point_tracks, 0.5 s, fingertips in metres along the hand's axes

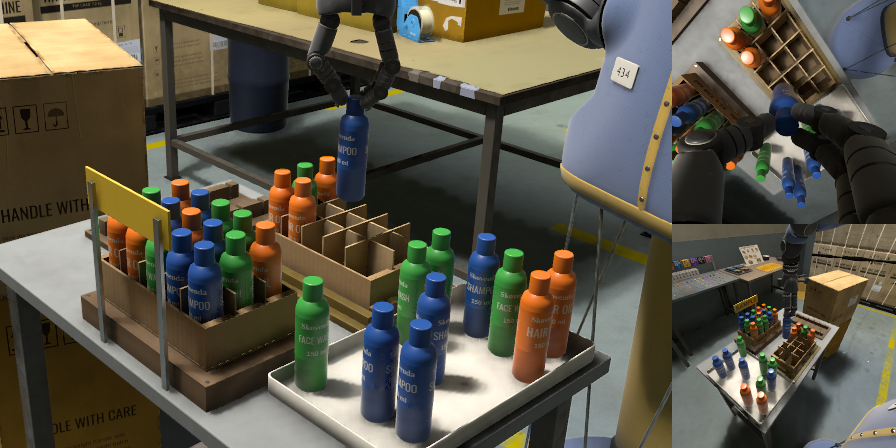R 26 -193 1345, -2 92 40, 100 2 0, 15, tips 0 -19 176, 15 17 178, -15 19 178. Base. Camera 706, 3 -91 -40
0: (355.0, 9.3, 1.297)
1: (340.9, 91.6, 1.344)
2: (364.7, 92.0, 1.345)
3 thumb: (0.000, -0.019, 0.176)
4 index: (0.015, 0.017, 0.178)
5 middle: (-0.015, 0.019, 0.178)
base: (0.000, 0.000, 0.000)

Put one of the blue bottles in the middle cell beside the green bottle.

0: (327.6, 11.6, 1.395)
1: (320.3, 88.3, 1.443)
2: (333.1, 88.2, 1.444)
3 thumb: (0.000, -0.010, 0.172)
4 index: (0.015, 0.011, 0.176)
5 middle: (-0.015, 0.012, 0.176)
